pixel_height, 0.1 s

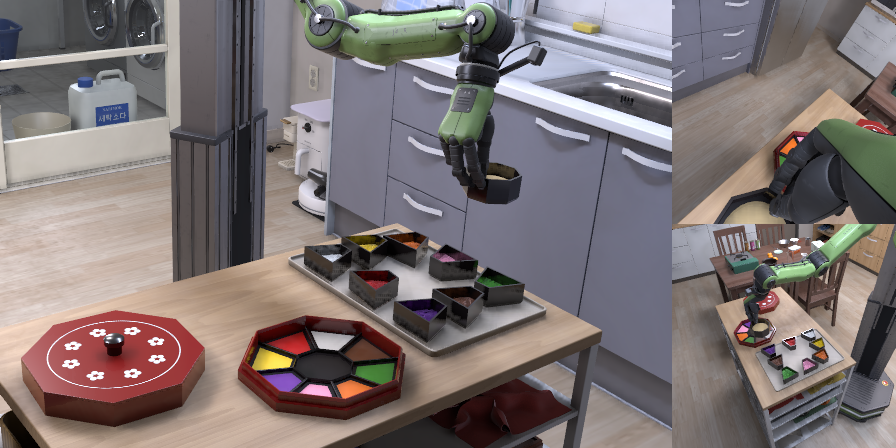R 241 496 1366, 25 96 11, -56 24 -79, 0, tips 15 40 125, 24 54 125, 6 54 125, -10 43 56. Base. Camera 788, 2 39 92, 100 -5 0

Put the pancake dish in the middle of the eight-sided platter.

R475151344498505499500t501511497i499495498m500494497r500499501 B500500500
